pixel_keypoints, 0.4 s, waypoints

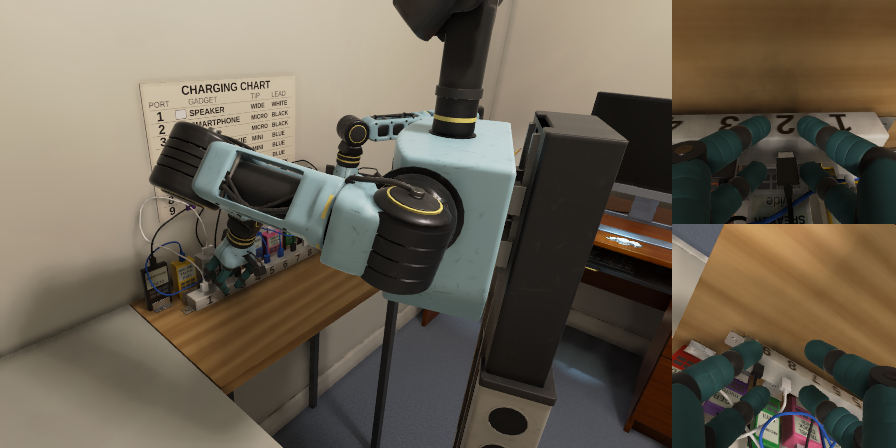R 11 -33 1113, -14 90 42, -11 41 -91, 27, tips 19 -22 131, 19 22 131, -19 19 131, -19 -18 131. L -252 131 958, -36 73 58, -65 25 -72, 17, tips 19 16 131, 19 -17 131, -19 -20 131, -19 20 131. Base. Camera 579, 5 -91 -42

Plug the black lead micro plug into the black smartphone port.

R510417499504474503502486496i500500500m500500500r500500500 L399519483382578488397567492t500500500i500500500m500500500r500500500 B500500500
